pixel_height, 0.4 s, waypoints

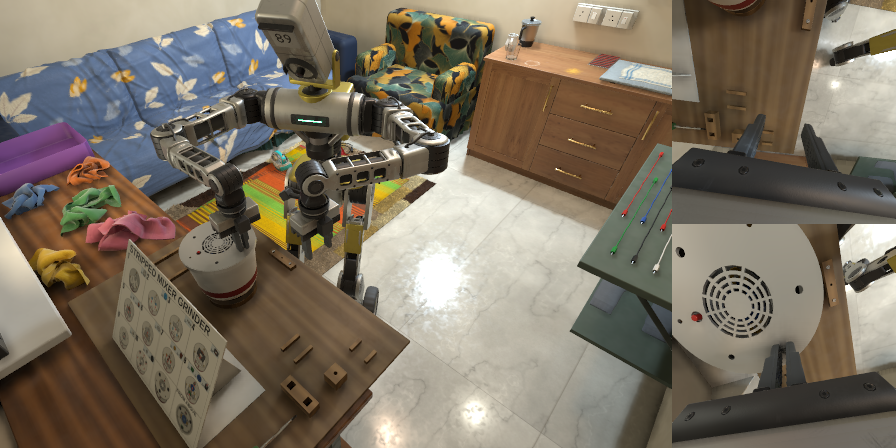R -268 709 723, -1 100 1, 76 1 65, 7. L -67 682 678, 0 100 0, 75 0 66, 51. Base. Camera 927, -2 67 75, 100 3 0

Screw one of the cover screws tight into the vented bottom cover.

R241244217499607501493 L317247244 B500500500
